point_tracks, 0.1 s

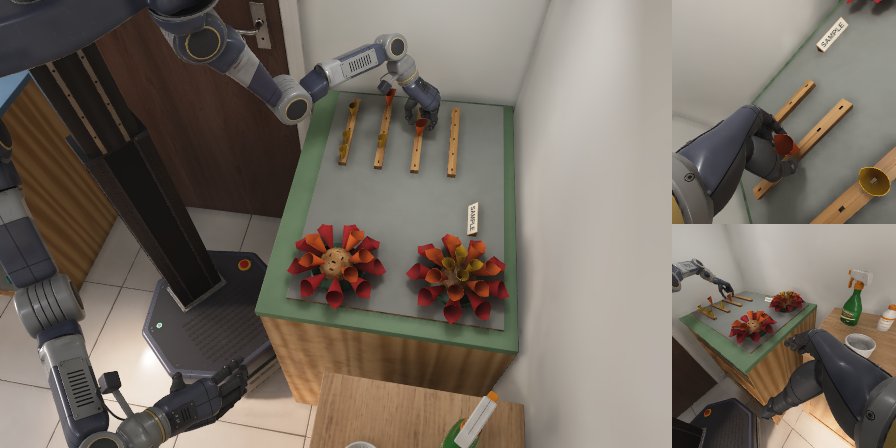R -233 269 909, -1 -17 99, 98 -21 -3, 96, tips 15 -12 123, 21 106 124, 4 106 125, -13 107 122, -28 104 102. L 234 -278 1385, 1 56 83, -91 -34 24, 22, tips 15 -21 124, 15 -73 125, 6 -43 74, -10 -40 66, -22 -40 59. Base. Camera 1066, -5 -56 -83
0: (189.2, 404.7, 0.791)
1: (176.9, 376.4, 0.911)
2: (238.4, 363.6, 0.908)
3: (0.015, -0.012, 0.123)
4: (0.021, 0.106, 0.124)
5: (0.004, 0.106, 0.125)
6: (-0.013, 0.107, 0.122)
7: (-0.028, 0.104, 0.102)
10: (425.0, 89.7, 1.285)
11: (411.9, 121.1, 1.390)
12: (426.3, 125.5, 1.380)
13: (0.015, -0.021, 0.124)
14: (0.015, -0.073, 0.125)
15: (0.006, -0.043, 0.074)
16: (-0.010, -0.040, 0.066)
17: (-0.022, -0.040, 0.059)
base: (0.000, 0.000, 0.000)

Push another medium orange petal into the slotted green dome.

0: (189.0, 404.8, 0.791)
1: (176.8, 376.4, 0.911)
2: (238.3, 363.6, 0.908)
10: (425.0, 89.7, 1.286)
11: (412.4, 121.2, 1.390)
12: (425.7, 125.3, 1.380)
13: (0.015, -0.024, 0.124)
14: (0.015, -0.069, 0.125)
15: (0.006, -0.043, 0.073)
16: (-0.010, -0.041, 0.066)
17: (-0.021, -0.039, 0.058)
